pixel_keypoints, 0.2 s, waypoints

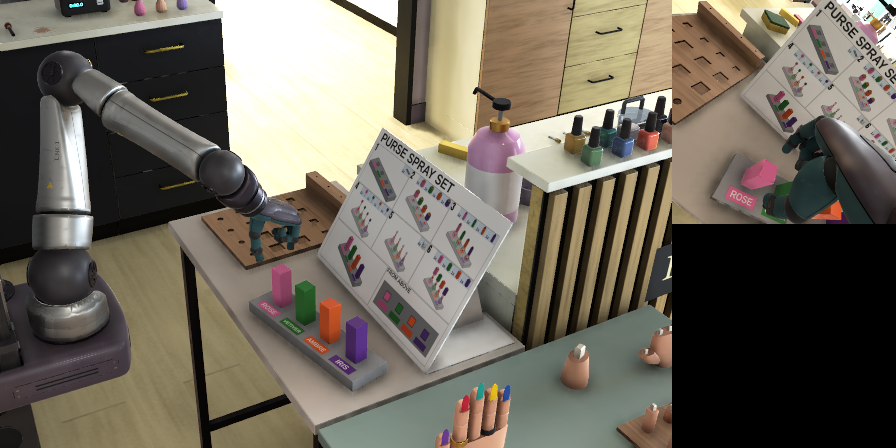R -115 49 1636, -1 86 52, 79 -31 53, 36, tips 15 12 124, 15 82 126, 6 44 72, -10 40 62, -22 40 55. Base. Camera 1033, 1 -86 -51

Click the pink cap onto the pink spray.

R412435481403526482428512482t500500500i500500500m500500501r500500502l500500501 B500500500
